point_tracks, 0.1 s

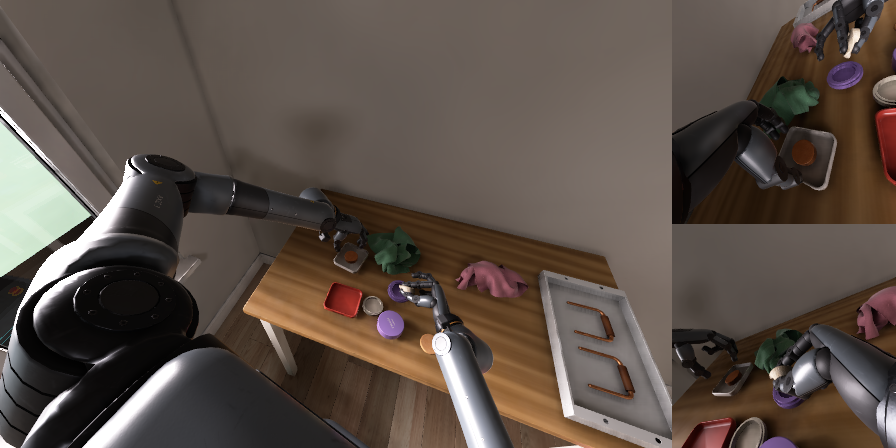R 203 183 734, -72 -8 69, 57 -64 52, 26, tips 16 34 124, 24 51 125, 6 104 124, -14 43 56. L 44 70 838, -1 69 73, -95 21 -21, 60, tips 17 -8 124, 27 -85 125, 6 -85 125, -13 -40 66. Camera 721, 0 -69 -73
0: (449.1, 299.3, 0.651)
1: (402.5, 293.5, 0.722)
2: (409.5, 281.0, 0.746)
3: (0.016, 0.034, 0.124)
4: (0.024, 0.051, 0.125)
5: (0.006, 0.104, 0.124)
6: (-0.014, 0.043, 0.056)
10: (350.7, 218.5, 0.751)
11: (336.9, 247.1, 0.829)
12: (360.1, 241.6, 0.846)
13: (0.017, -0.008, 0.124)
14: (0.027, -0.085, 0.125)
15: (0.006, -0.085, 0.125)
16: (-0.013, -0.040, 0.066)

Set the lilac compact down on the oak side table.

0: (449.6, 298.9, 0.649)
1: (403.9, 291.0, 0.724)
2: (408.8, 282.4, 0.740)
3: (0.018, 0.048, 0.120)
4: (0.023, 0.041, 0.122)
5: (0.006, 0.105, 0.125)
6: (-0.013, 0.043, 0.056)
16: (-0.014, -0.040, 0.067)
